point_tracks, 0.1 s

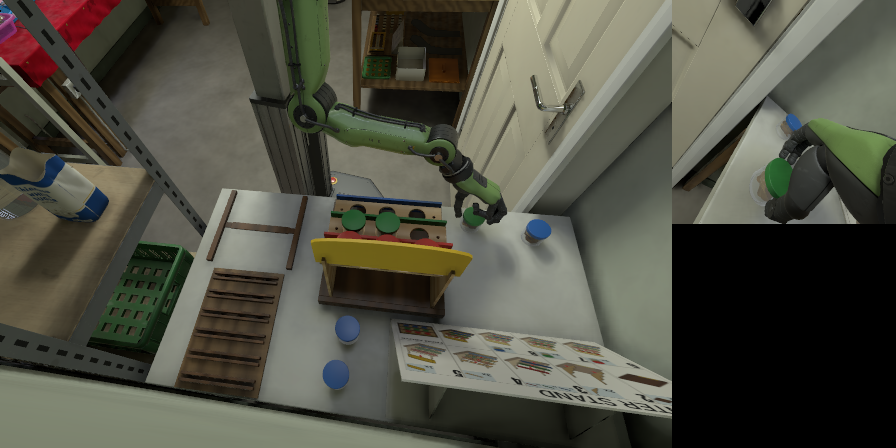R 340 -21 796, 9 70 71, 95 16 -28, 56, tips 15 11 125, 23 82 125, 7 82 126, -10 40 66. Base. Camera 741, -6 -52 -85
0: (485.4, 174.7, 0.712)
1: (457.4, 211.9, 0.807)
2: (490.8, 216.7, 0.786)
3: (0.015, 0.011, 0.125)
4: (0.023, 0.082, 0.125)
5: (0.007, 0.082, 0.126)
6: (-0.010, 0.040, 0.066)
base: (0.000, 0.000, 0.000)

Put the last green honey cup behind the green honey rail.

0: (484.8, 175.2, 0.714)
1: (457.0, 212.3, 0.810)
2: (490.3, 217.2, 0.788)
5: (0.007, 0.083, 0.126)
6: (-0.010, 0.041, 0.065)
